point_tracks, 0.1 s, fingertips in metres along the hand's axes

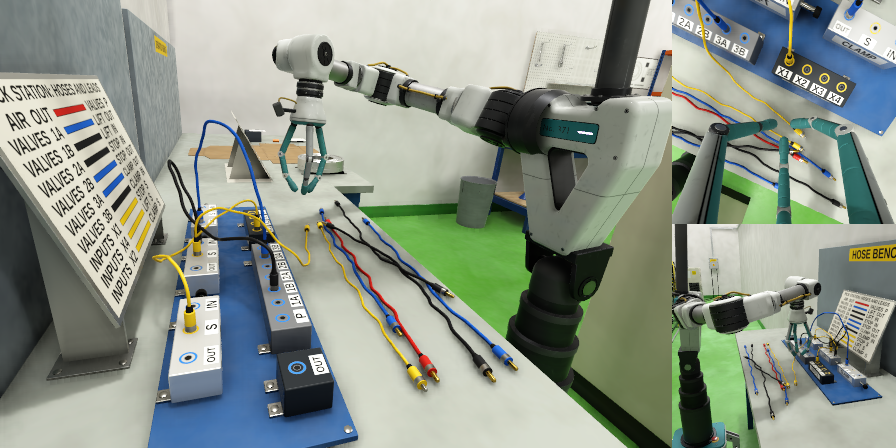R -78 -84 864, -9 96 25, -23 -27 94, 24, tips 0 -18 199, 16 9 199, -16 9 199. Base. Camera 354, 6 -94 -35
0: (305.6, 134.7, 0.833)
1: (303.2, 188.8, 0.843)
2: (300.5, 185.5, 0.884)
3 thumb: (0.000, -0.018, 0.199)
4 index: (0.016, 0.009, 0.199)
5 middle: (-0.016, 0.009, 0.199)
base: (0.000, 0.000, 0.000)

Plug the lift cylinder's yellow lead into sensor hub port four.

0: (308.8, 156.1, 0.884)
1: (310.8, 206.5, 0.906)
2: (303.1, 201.6, 0.942)
3 thumb: (0.000, -0.019, 0.199)
5 middle: (-0.015, 0.009, 0.199)
